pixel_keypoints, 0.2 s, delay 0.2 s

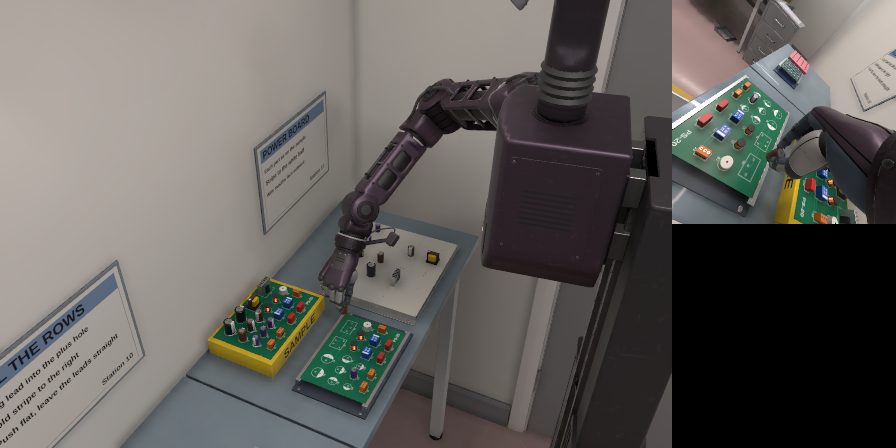R 16 164 1312, 3 81 59, -51 52 -69, 5, tips 13 26 104, 13 50 105, 6 38 53, -9 35 47, -18 35 43. Base. Camera 1792, -3 -81 -59

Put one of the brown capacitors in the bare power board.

R508593454510655457510666458t501512497i502489496m500500500r500500500l500500500 B500500500
